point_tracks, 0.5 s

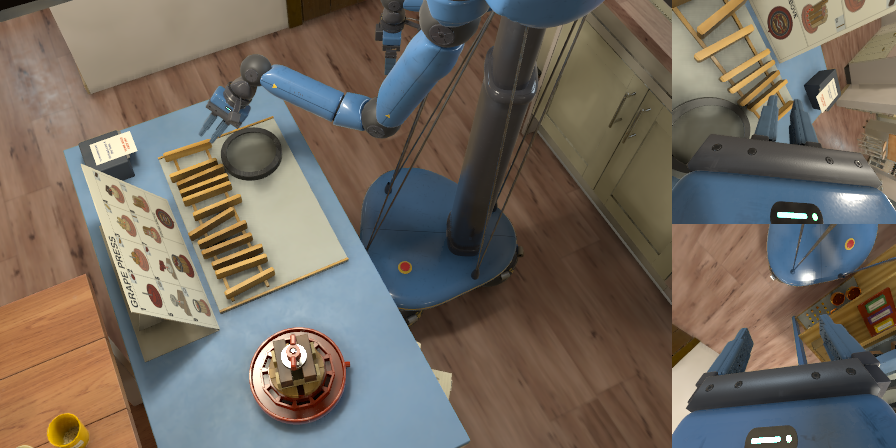R 157 -481 1984, 2 51 86, -7 86 -51, 94. L -323 -230 1746, -60 60 53, -79 -53 -30, 21. Base. Camera 2355, -2 -51 -86
0: (391.5, 25.3, 1.880)
1: (389.9, 42.4, 2.012)
2: (388.7, 71.4, 1.955)
10: (232.6, 99.7, 1.683)
11: (201.2, 128.0, 1.740)
12: (214.8, 137.0, 1.752)
base: (0.000, 0.000, 0.000)

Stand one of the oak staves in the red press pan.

0: (391.5, 25.3, 1.880)
1: (389.9, 42.4, 2.012)
2: (388.7, 71.5, 1.955)
10: (228.2, 79.8, 1.740)
11: (194.3, 103.7, 1.793)
12: (200.7, 115.7, 1.780)
